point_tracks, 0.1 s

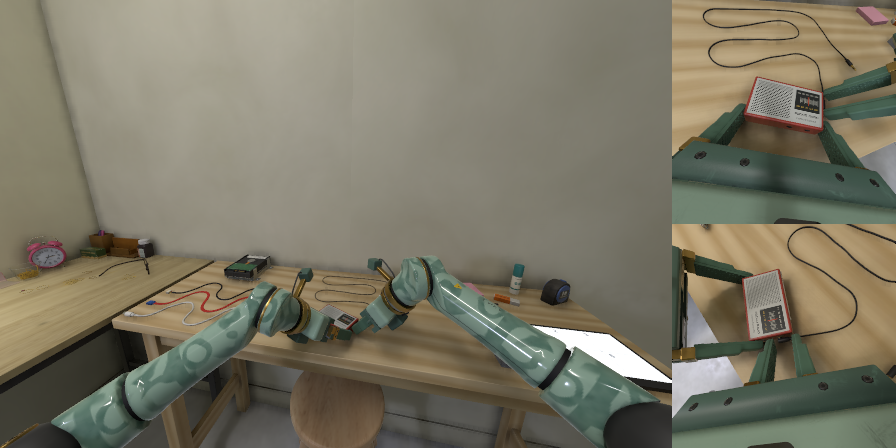R 61 241 535, -48 67 56, 62 -18 76, 23. L -18 245 544, 48 47 74, 78 14 -61, 100. Camera 386, 0 -97 -24
0: (391.9, 299.3, 0.468)
1: (355.6, 328.5, 0.519)
2: (365.3, 319.1, 0.552)
10: (297.7, 315.6, 0.456)
11: (347.8, 334.9, 0.508)
12: (310.1, 314.2, 0.581)

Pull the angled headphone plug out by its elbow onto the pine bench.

0: (391.2, 301.7, 0.470)
1: (355.1, 330.6, 0.521)
2: (364.8, 321.0, 0.554)
10: (297.7, 315.6, 0.456)
11: (346.2, 334.0, 0.511)
12: (311.3, 314.9, 0.578)
